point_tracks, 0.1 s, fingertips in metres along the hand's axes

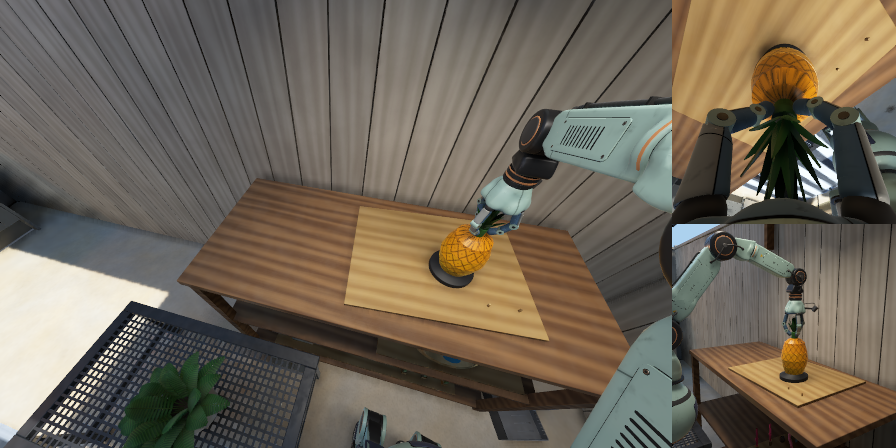R 377 8 578, 0 65 76, -6 76 -65, 27, tips 0 -21 146, 21 8 146, -17 13 146. Base. Camera 672, 0 -65 -76
0: (508.3, 190.9, 0.487)
1: (477.6, 219.2, 0.594)
2: (484.3, 233.3, 0.563)
3 thumb: (0.000, -0.021, 0.146)
4 index: (0.021, 0.008, 0.146)
5 middle: (-0.017, 0.013, 0.146)
base: (0.000, 0.000, 0.000)

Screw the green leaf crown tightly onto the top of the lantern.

0: (510.8, 187.7, 0.480)
1: (477.7, 213.6, 0.595)
2: (488.0, 234.9, 0.549)
3 thumb: (0.000, -0.039, 0.146)
4 index: (0.036, 0.018, 0.146)
5 middle: (-0.033, 0.020, 0.146)
